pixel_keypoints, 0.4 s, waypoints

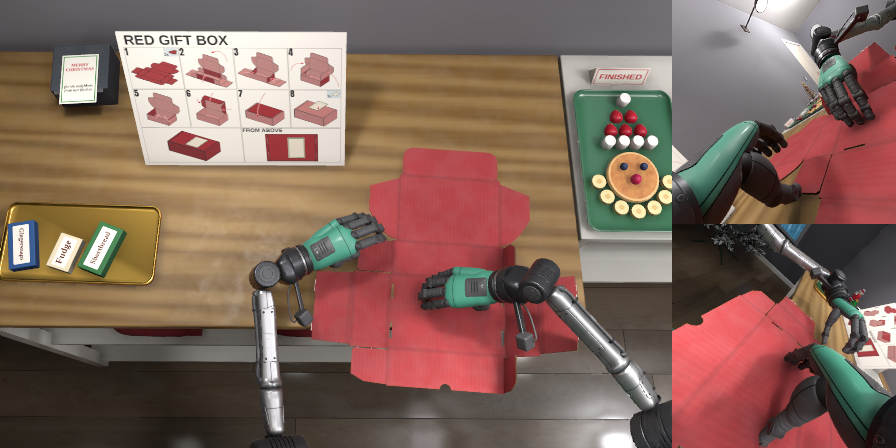R 234 159 1307, -3 28 96, -100 -6 -1, 96, tips 15 -14 122, 21 106 124, 4 108 123, -13 106 121, -27 101 104. L 62 42 1314, 60 -6 80, -66 52 54, 56, tips 15 -11 125, 21 -82 125, 4 -82 125, -13 -83 121, -27 -85 109. Base. Camera 2164, 0 -31 -95

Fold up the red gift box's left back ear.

R627605517644624513589620517t502502501i500500500m499498503r500500500l499503498 L493537503518542501542515504i500501500m500500500r501499500l500500500 B500500500
